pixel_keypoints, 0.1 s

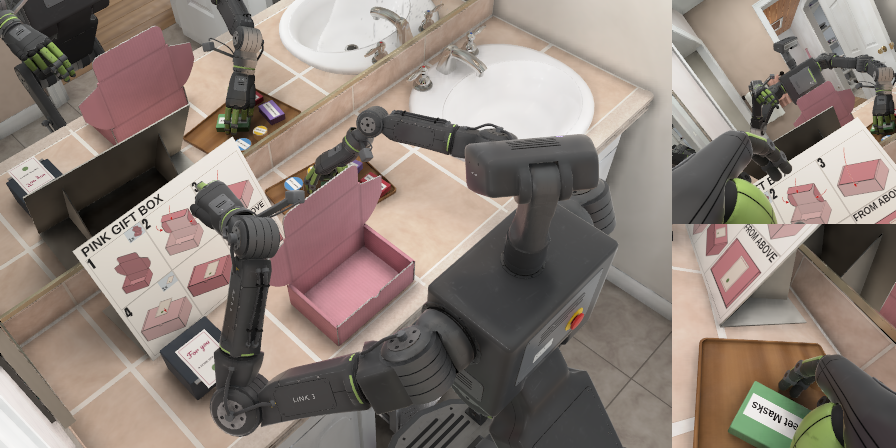R -11 -75 1783, 4 78 62, -100 2 3, 72, tips 15 3 124, 24 90 126, 6 90 125, -10 40 66, -21 39 60. L -213 -25 1347, -16 22 96, 63 78 -8, 50, tips 15 -15 124, 23 -79 125, 6 -79 125, -10 -40 66, -21 -39 60. Base. Camera 1356, -6 -63 -77

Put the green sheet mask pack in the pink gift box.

R493393500511453500478454500t500505500i500496500m500495500r500500500l500500500 L387455500399502500374456500t500500500i500500500m500500500l500500500 B500500500
